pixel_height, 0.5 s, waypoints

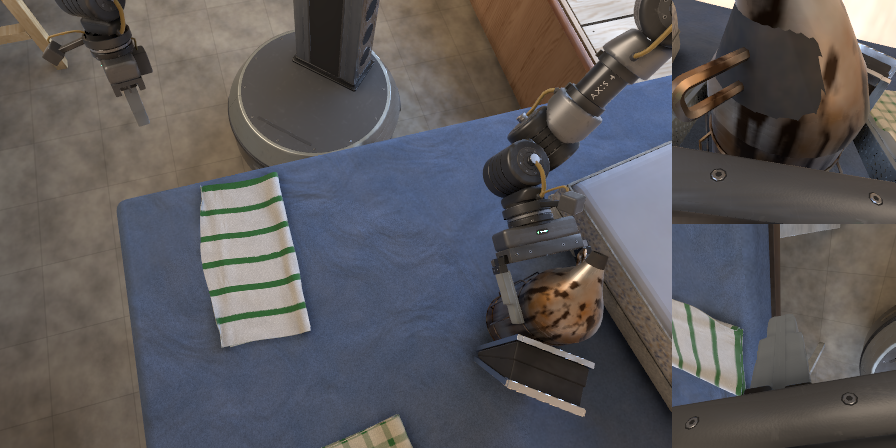R -315 710 455, 9 91 -41, -46 41 79, 0. L 339 655 119, 22 16 -96, -98 0 -22, 110. Camera 803, 3 94 34, 100 -4 0

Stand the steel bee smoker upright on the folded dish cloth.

R140116093500500500501 L554305148501500500450
